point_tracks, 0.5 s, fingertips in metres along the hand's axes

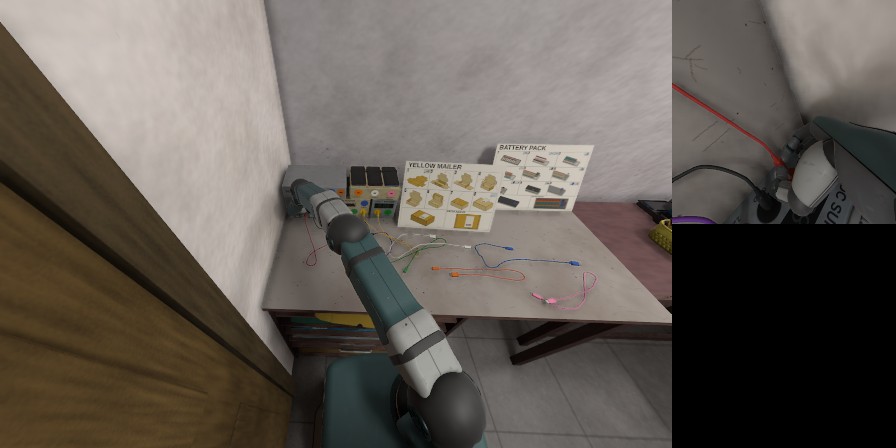R -139 -43 1025, 42 20 89, -90 24 37, 1, tips 17 34 107, 20 54 109, 6 45 62. Base. Camera 757, 0 -68 -74
0: (288.9, 206.7, 0.919)
1: (306.6, 213.0, 1.021)
2: (302.7, 214.1, 1.029)
3 thumb: (0.017, 0.034, 0.107)
4 index: (0.020, 0.054, 0.109)
5 middle: (0.006, 0.045, 0.062)
base: (0.000, 0.000, 0.000)

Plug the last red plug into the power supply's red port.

0: (288.4, 205.5, 0.916)
1: (306.1, 211.9, 1.019)
2: (302.3, 213.0, 1.026)
3 thumb: (0.018, 0.041, 0.102)
4 index: (0.021, 0.043, 0.101)
